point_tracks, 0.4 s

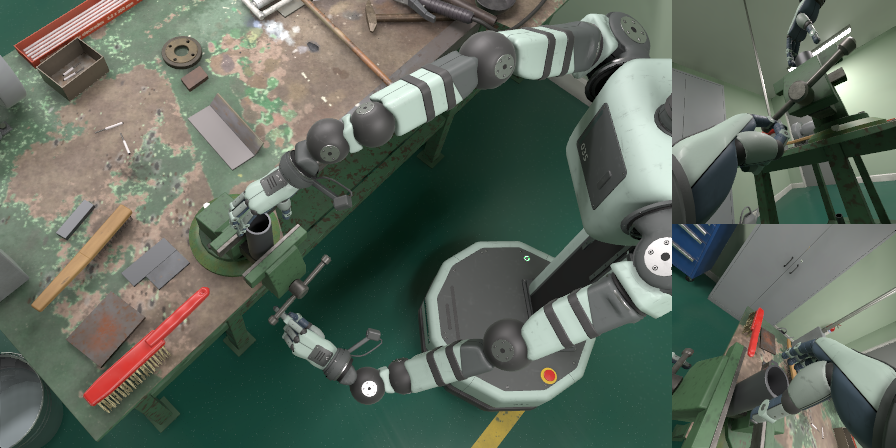R -126 -4 1042, -20 49 85, -89 28 -37, 75, tips 12 -4 105, 17 83 106, 3 83 105, -11 83 102. L -92 186 1197, -61 -50 61, 55 28 78, 0, tips 28 -66 79, 22 -84 105, 4 -34 53, -8 -32 49. Camera 2002, 5 -44 -90
0: (269.3, 182.6, 0.940)
1: (287.2, 213.4, 1.059)
2: (236.1, 228.7, 1.024)
3: (0.012, -0.004, 0.105)
4: (0.017, 0.083, 0.106)
5: (0.003, 0.083, 0.105)
6: (-0.011, 0.083, 0.102)
10: (324.8, 355.5, 1.123)
11: (291.5, 317.8, 1.204)
12: (285.3, 316.2, 1.189)
13: (0.028, -0.066, 0.079)
14: (0.022, -0.084, 0.105)
15: (0.004, -0.034, 0.053)
16: (-0.008, -0.032, 0.049)

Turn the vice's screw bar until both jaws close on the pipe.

0: (279.3, 161.2, 0.895)
1: (296.7, 195.8, 1.014)
2: (243.8, 211.1, 0.980)
3: (0.012, -0.004, 0.104)
6: (-0.011, 0.084, 0.102)
10: (331.2, 340.3, 1.066)
11: (295.6, 301.6, 1.146)
12: (289.2, 299.6, 1.130)
13: (0.028, -0.065, 0.079)
14: (0.021, -0.096, 0.100)
